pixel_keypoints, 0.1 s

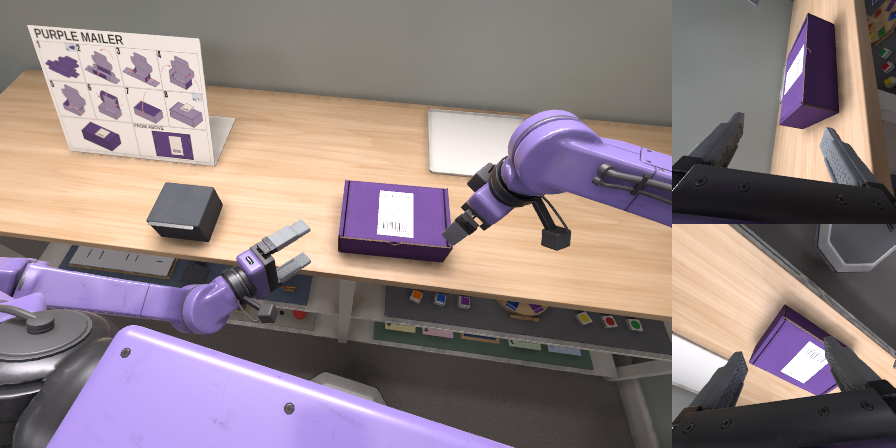R 236 -9 561, -4 35 94, -78 57 -24, 94. L -67 41 629, 75 -48 45, -5 65 76, 93. Base. Head 16 59. Camera 1536, 0 -51 -86

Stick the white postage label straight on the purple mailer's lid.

R671445500656464500611520500 L399579505457555498455506504 B500500500
